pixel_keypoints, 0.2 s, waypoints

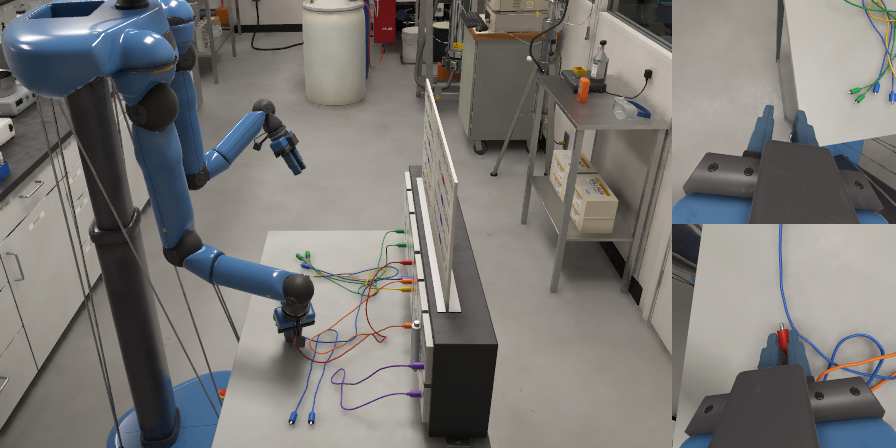R -116 289 1689, -12 60 79, 93 -20 30, 14. L -123 -184 2161, 50 82 28, -33 48 -81, 28. Base. Camera 1094, -3 -87 -49

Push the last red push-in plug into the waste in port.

R458627500451664501459661498 L444370500460421500465412500 B500500500
